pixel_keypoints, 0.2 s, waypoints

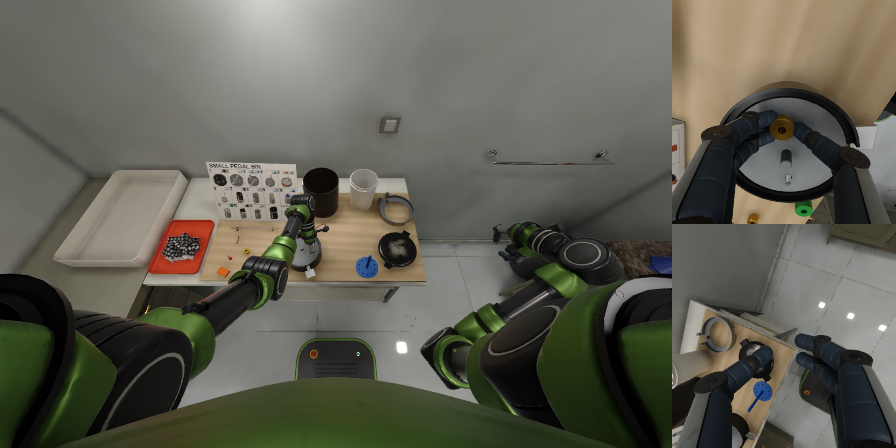R 498 65 673, 15 23 96, 45 85 -27, 24, tips 0 -21 145, 12 20 146, -12 20 146. L -110 93 1001, 0 49 87, 19 86 -48, 15, tips 0 17 144, 12 -15 146, -12 -16 146. Base. Head 0 58. Camera 1821, 0 -53 -85

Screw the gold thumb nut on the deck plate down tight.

R690521500658519502669542498t500500500i500500500m500500500 L473511499475532502474526495t500484493i500513495m500514495 B500500500
